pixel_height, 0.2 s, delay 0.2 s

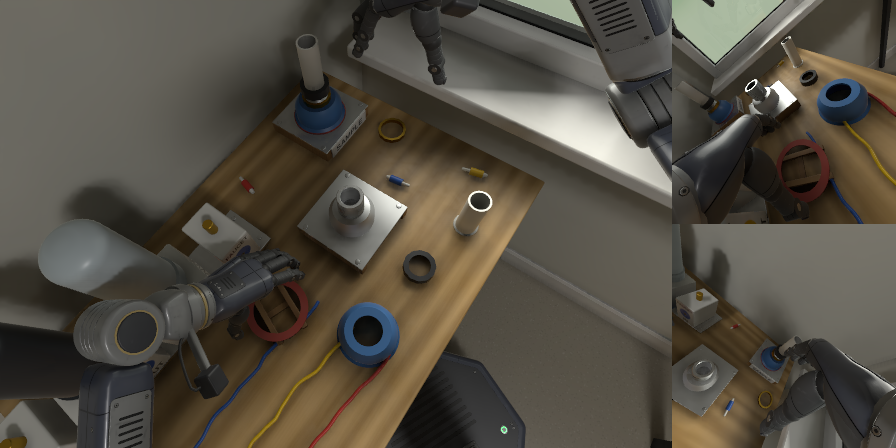R 52 362 389, 0 100 0, -85 0 53, 96, tips 15 -12 123, 21 106 124, 4 106 125, -13 107 122, -28 104 102. L -158 581 116, 7 100 -3, -69 3 -73, 96, tips 15 18 119, 21 -114 119, 4 -116 120, -13 -117 115, -28 -114 95. Base. Camera 654, -8 91 40, 100 9 0

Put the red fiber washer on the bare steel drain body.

R397060292500500500500 L269303069500500500500t500504499i500498499m500499500r500500500l500500500
